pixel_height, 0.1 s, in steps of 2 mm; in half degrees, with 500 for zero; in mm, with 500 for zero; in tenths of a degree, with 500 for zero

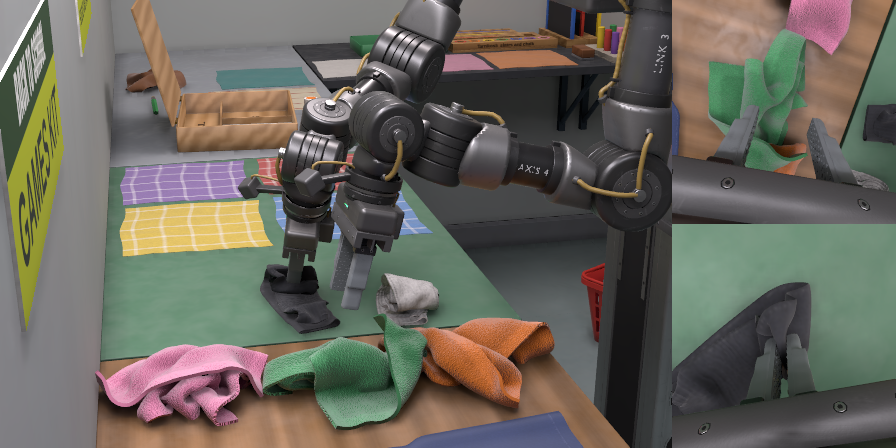R -70 596 1432, -15 93 35, 4 -34 94, 8. L 5 510 1163, -24 97 -6, -24 0 97, 48. Base. Camera 1437, 0 34 94, 100 1 0

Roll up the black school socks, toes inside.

R295269422499498501499 L344289463 B500500500
